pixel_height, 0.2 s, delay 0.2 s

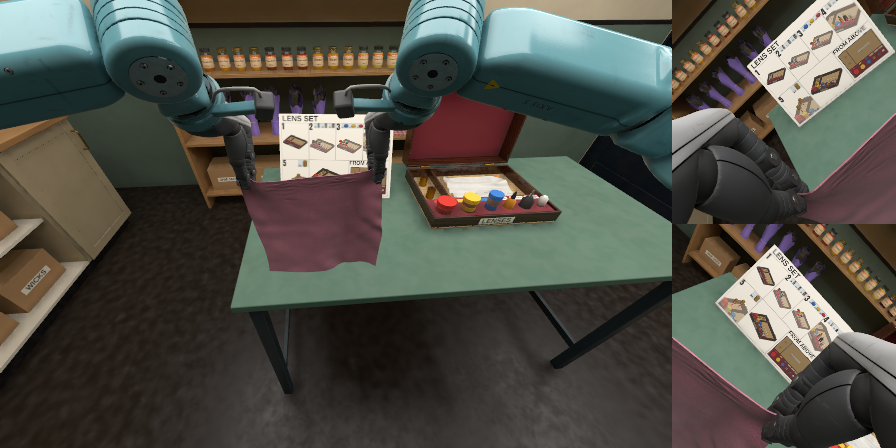R 67 227 381, 0 100 1, -9 -1 100, 0, tips 13 39 125, 19 51 126, 4 49 124. L -147 227 363, 0 100 0, 9 0 -100, 0, tips 15 -41 125, 23 -47 125, 5 -47 126. Base. Head -5 42. Camera 595, 0 67 74, 100 0 0

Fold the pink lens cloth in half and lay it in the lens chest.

R374171368500500500500t504523490i501484493m501495498 L245177368500500500500t502480492i496512495m500506497 B500500500 E501500
